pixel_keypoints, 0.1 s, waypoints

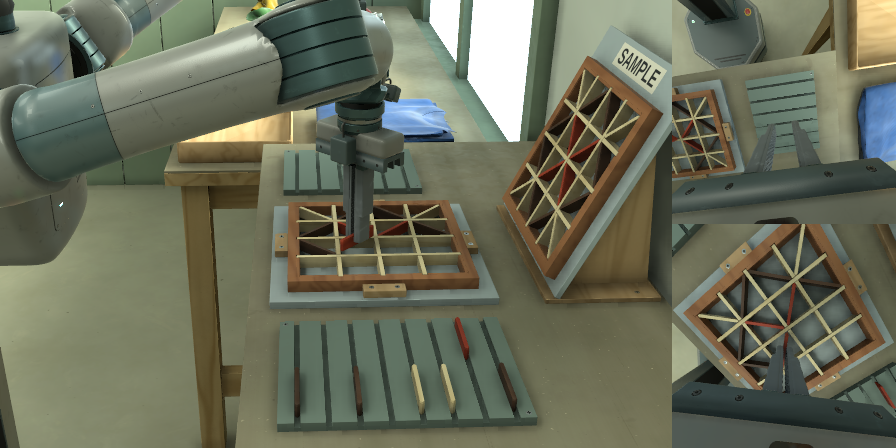R 32 11 1271, -1 90 43, 74 30 -61, 5. L 7 -246 1546, 0 90 43, -4 -43 90, 30. Camera 602, 0 -90 -43

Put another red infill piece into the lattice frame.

R521407503515515502526522504 L504199500502292500503303500
